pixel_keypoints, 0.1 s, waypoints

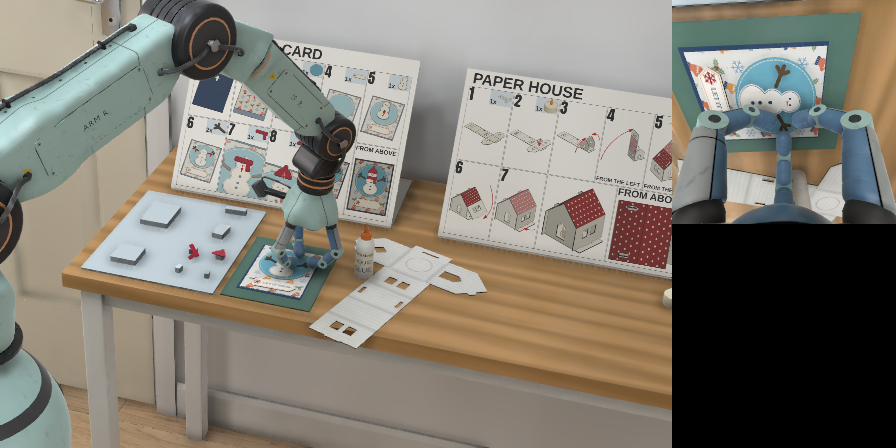R -59 64 1870, -17 83 53, 73 -26 63, 20, tips 0 -18 133, 16 9 133, -15 9 133. Base. Camera 1014, 5 -86 -50

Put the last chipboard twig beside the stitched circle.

R468463501448556502464548500t500500500i501501501m500500500 B500500500
